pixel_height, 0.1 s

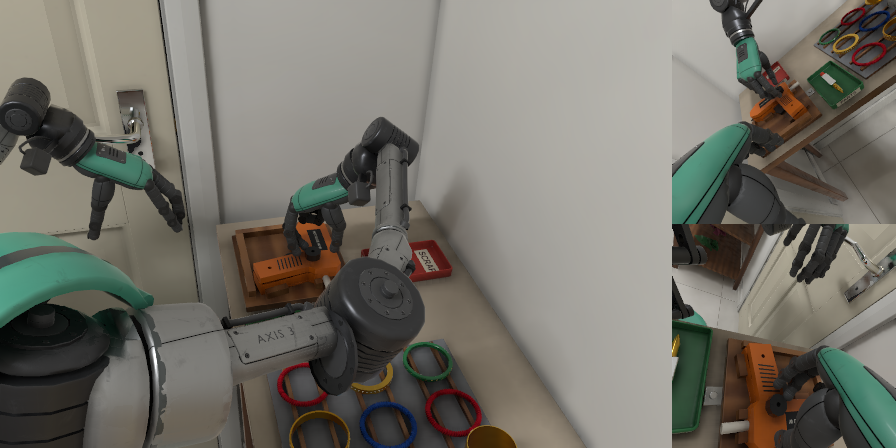R -17 590 757, -1 100 -1, -96 0 26, 36, tips 0 16 124, 25 71 127, 6 64 126, -10 40 66, -21 39 59. L -277 530 717, 0 100 0, -97 0 -25, 96, tips 15 12 123, 21 -106 124, 4 -106 125, -13 -107 122, -28 -104 102. Base. Camera 659, 2 58 81, 100 -3 0

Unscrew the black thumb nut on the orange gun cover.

R312246068500499500497t508508501i499496500m500499500r500500500l500500500 L135226129500500500500 B500500500
